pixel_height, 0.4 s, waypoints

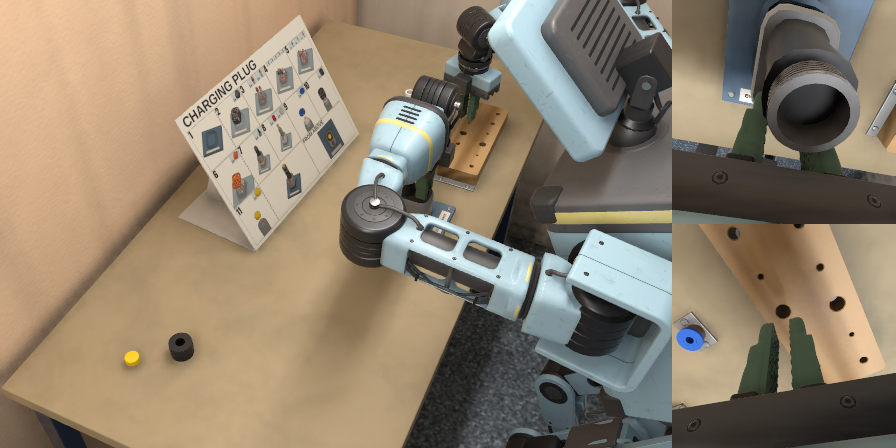R 287 1003 1326, 1 100 0, 74 -1 -67, 11. L 172 986 1069, 0 100 0, 42 0 91, 24. Base. Camera 1091, 0 71 70, 100 0 0

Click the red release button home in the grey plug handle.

R466113088 L424180121
